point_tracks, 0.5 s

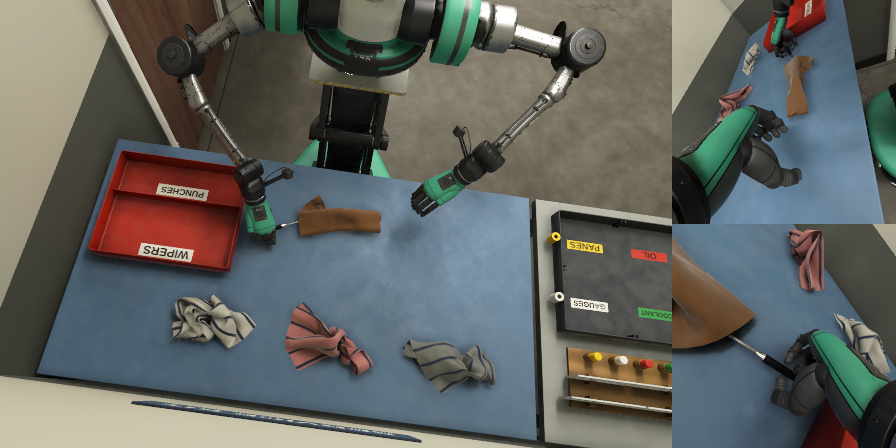R -199 19 1336, -8 32 94, 30 91 -29, 11, tips 18 29 107, 17 66 108, 7 43 71, -10 41 63, -21 40 57. L 258 -72 1276, -7 37 93, 92 -33 20, 60, tips 15 -9 125, 21 -84 126, 4 -84 126, -13 -85 122, -28 -87 109. Base. Camera 2083, 7 -36 -93
0: (264.8, 215.8, 1.223)
1: (266.1, 224.9, 1.341)
2: (268.7, 234.4, 1.332)
3: (0.018, 0.029, 0.107)
4: (0.017, 0.066, 0.108)
5: (0.007, 0.043, 0.071)
6: (-0.010, 0.041, 0.063)
7: (-0.021, 0.040, 0.057)
10: (438.7, 177.8, 1.164)
11: (439.2, 192.8, 1.284)
12: (414.3, 202.0, 1.268)
13: (0.015, -0.009, 0.125)
14: (0.021, -0.084, 0.126)
15: (0.004, -0.084, 0.126)
16: (-0.013, -0.085, 0.122)
17: (-0.028, -0.087, 0.109)
base: (0.000, 0.000, 0.000)

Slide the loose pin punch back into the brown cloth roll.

0: (264.9, 216.4, 1.225)
1: (266.3, 225.9, 1.342)
2: (268.7, 234.4, 1.334)
3: (0.018, 0.032, 0.107)
4: (0.018, 0.062, 0.108)
5: (0.007, 0.043, 0.073)
6: (-0.010, 0.041, 0.065)
7: (-0.021, 0.040, 0.059)
10: (438.7, 177.9, 1.164)
11: (439.2, 192.9, 1.284)
12: (414.3, 202.0, 1.268)
13: (0.015, -0.010, 0.125)
16: (-0.012, -0.085, 0.122)
17: (-0.027, -0.087, 0.109)
